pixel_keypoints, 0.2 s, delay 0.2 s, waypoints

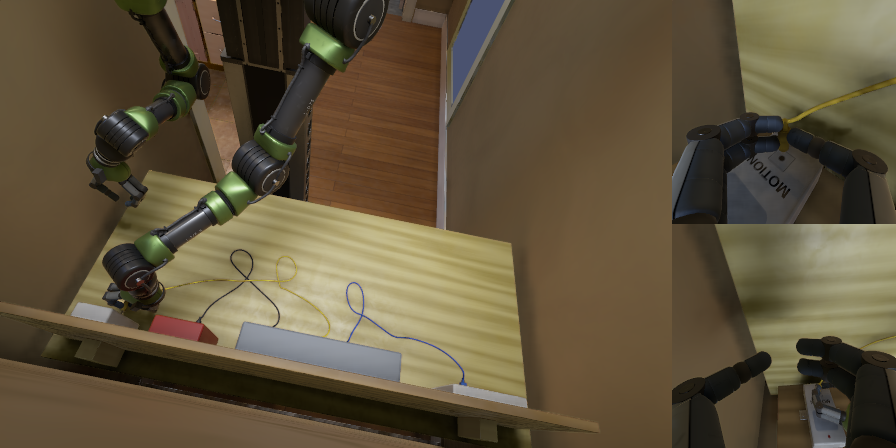R -564 -59 903, -13 68 72, 98 19 0, 24, tips 0 -21 130, 12 20 130, -12 20 131. L -535 202 864, -72 36 59, 69 49 54, 4, tips 0 11 128, 12 -9 130, -12 -10 130. Base. Camera 955, 10 -49 -87

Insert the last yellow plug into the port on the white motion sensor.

R273412501280463501299468501t500500500i500501500m500500500 L303613483289631482283627487t500493496i500505498m500507496 B500500500
